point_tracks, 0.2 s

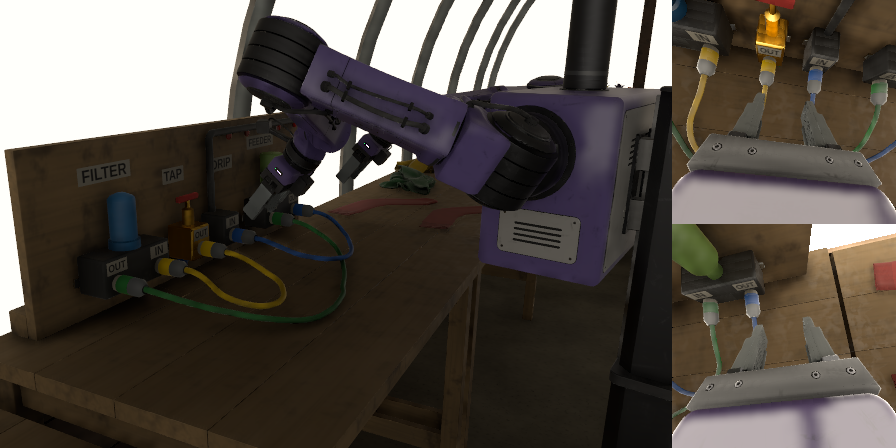R 30 -123 1493, -59 65 47, 44 -23 87, 52. L -143 -33 1147, -59 65 48, 44 -23 87, 52. Base. Camera 432, 1 -96 -26
0: (377.2, 138.6, 1.437)
1: (340.9, 175.7, 1.462)
2: (352.9, 171.1, 1.524)
10: (295.3, 161.7, 1.090)
11: (270.3, 201.9, 1.178)
12: (249.5, 209.8, 1.115)
base: (0.000, 0.000, 0.000)

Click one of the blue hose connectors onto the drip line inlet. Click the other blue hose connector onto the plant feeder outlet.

0: (377.2, 138.7, 1.438)
1: (341.1, 176.0, 1.463)
2: (353.2, 171.4, 1.525)
10: (295.1, 162.1, 1.089)
11: (270.1, 202.5, 1.177)
12: (249.3, 210.4, 1.115)
